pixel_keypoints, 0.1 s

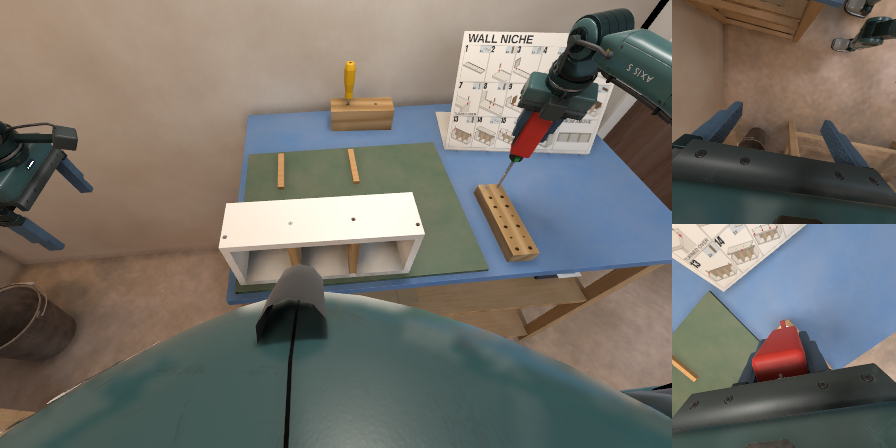R 414 -195 646, 8 43 90, 92 32 -24, 42. L -444 -18 504, 1 58 81, 9 81 -58, 110. Base. Head -6 54. Camera 1405, 0 -59 -81

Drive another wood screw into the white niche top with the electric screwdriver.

R730281479683350481709359484 L169401499 B500500500 E500500
